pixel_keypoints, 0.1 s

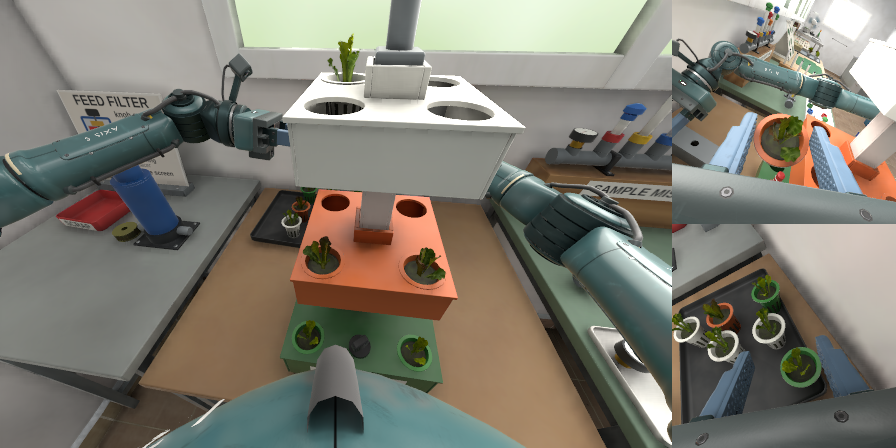R 74 -134 657, -74 25 63, 42 -56 71, 61. L -27 -141 391, 99 14 8, 0 50 -87, 52. Base. Head 0 42. Camera 465, 0 -74 -67

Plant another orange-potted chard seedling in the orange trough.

R559400507517438517527418511 L409334428483380466486364454 B500500500 E500500
